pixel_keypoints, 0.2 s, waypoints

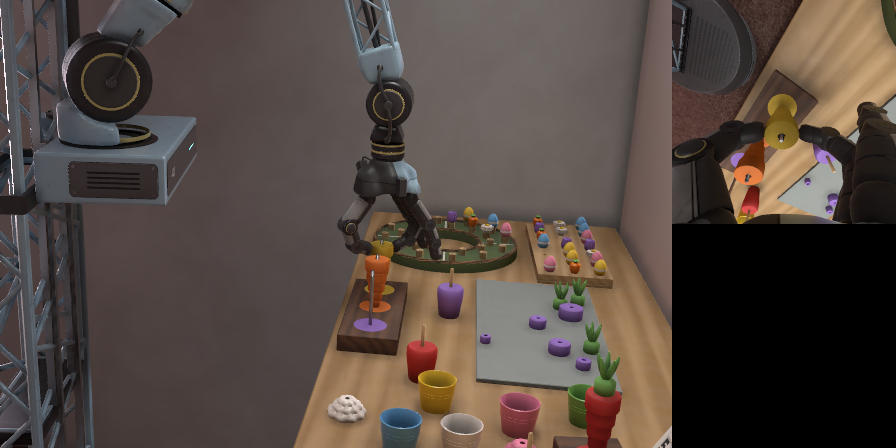R 86 49 1668, -3 95 30, 91 -9 40, 40, tips 0 -36 158, 30 103 173, 0 28 160, -30 95 176. Base. Camera 636, 3 -96 -29

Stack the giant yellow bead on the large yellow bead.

R550442499530538498562533500t500497500i500501500m500504499r500504498
